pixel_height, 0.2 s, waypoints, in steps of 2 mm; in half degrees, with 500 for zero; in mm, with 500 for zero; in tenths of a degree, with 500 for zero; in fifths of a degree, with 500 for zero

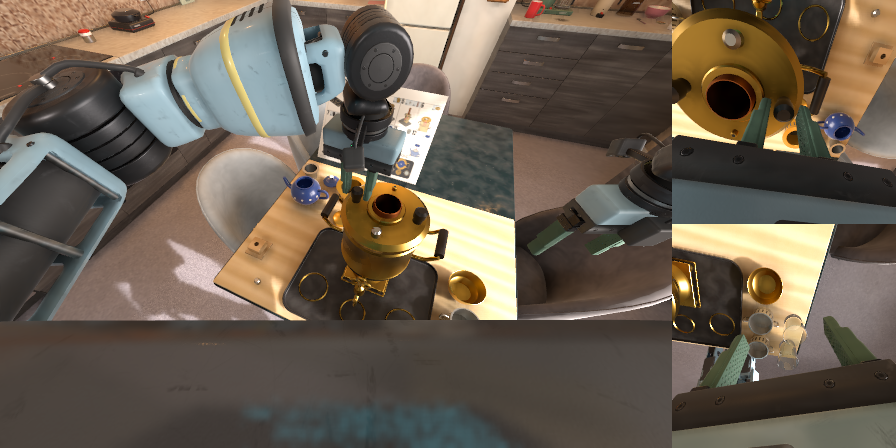R 383 323 185, 1 100 0, 100 -1 0, 88. L 39 299 292, -1 100 1, -89 -1 45, 31. Base. Head 0 54. Camera 1376, 0 81 58, 100 0 0

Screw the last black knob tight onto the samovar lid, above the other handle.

R566245526 L356189538500447500500 B500500500
